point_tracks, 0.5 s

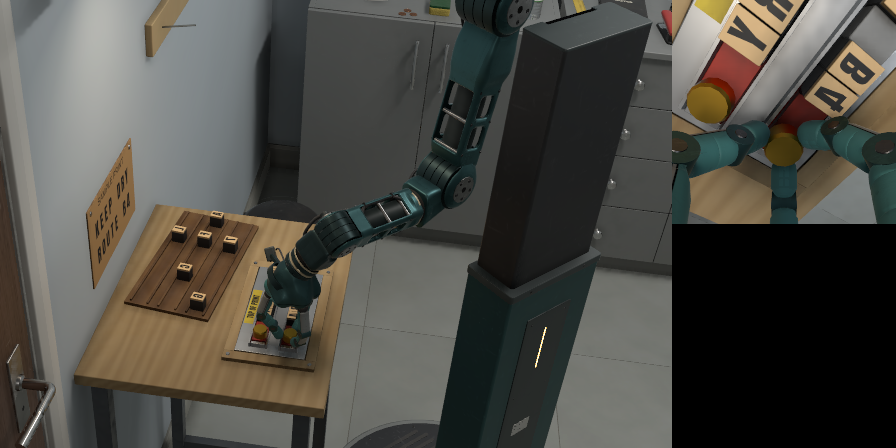R -83 199 1776, -6 80 59, 100 6 2, 23, tips 0 -20 151, 17 10 152, -17 10 152. Base. Camera 1239, 7 -81 -58
0: (292.0, 281.4, 1.706)
1: (277.9, 331.1, 1.776)
2: (301.1, 332.5, 1.777)
3: (0.000, -0.020, 0.151)
4: (0.017, 0.010, 0.152)
5: (-0.017, 0.010, 0.152)
base: (0.000, 0.000, 0.000)

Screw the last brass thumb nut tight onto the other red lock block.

0: (291.8, 281.1, 1.707)
1: (284.7, 328.2, 1.785)
2: (294.0, 335.9, 1.769)
3: (0.000, -0.015, 0.149)
4: (0.008, 0.004, 0.147)
5: (-0.007, 0.004, 0.147)
